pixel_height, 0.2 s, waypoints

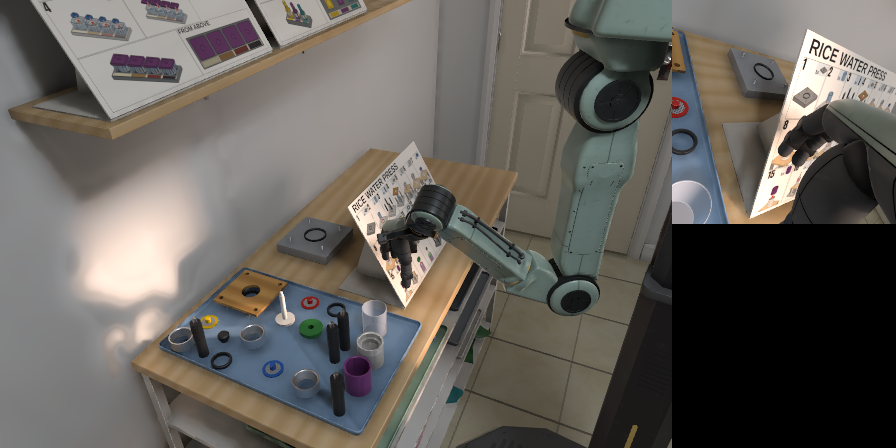R 100 719 945, -1 100 3, -25 -3 97, 86, tips 20 3 149, 31 109 150, 8 109 150, -13 48 80. Base. Camera 877, -3 53 85, 100 6 0

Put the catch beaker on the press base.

R382280142497491499501t500500500i500500500m500500500r500500500 B500500500
